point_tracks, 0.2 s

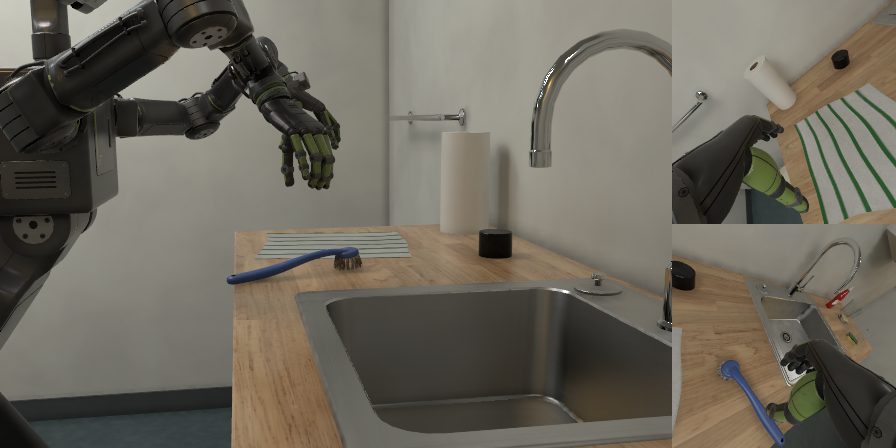R -51 -75 1167, 1 99 15, 75 9 -65, 61, tips 15 9 125, 21 85 126, 4 85 125, -12 86 122, -27 88 109. L -60 -178 1544, 1 99 15, -99 3 -14, 96, tips 15 12 123, 21 -106 124, 4 -106 125, -13 -107 122, -28 -104 102. Camera 1174, -1 -99 -15
0: (303.5, 106.4, 1.150)
1: (288.0, 177.5, 1.193)
2: (322.7, 179.7, 1.141)
3: (0.015, 0.009, 0.125)
4: (0.021, 0.085, 0.126)
5: (0.004, 0.085, 0.125)
6: (-0.012, 0.086, 0.122)
7: (-0.027, 0.088, 0.109)
10: (307.1, 88.4, 1.526)
11: (281.9, 143.6, 1.536)
12: (333.7, 142.8, 1.552)
13: (0.015, 0.012, 0.123)
14: (0.021, -0.106, 0.124)
15: (0.004, -0.106, 0.125)
16: (-0.013, -0.107, 0.122)
17: (-0.028, -0.104, 0.102)

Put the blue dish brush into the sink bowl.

0: (302.9, 120.9, 1.156)
1: (290.6, 191.0, 1.205)
2: (319.8, 194.1, 1.143)
3: (0.015, 0.008, 0.125)
5: (0.004, 0.086, 0.125)
10: (307.0, 88.3, 1.527)
11: (281.9, 143.5, 1.536)
12: (333.7, 142.7, 1.552)
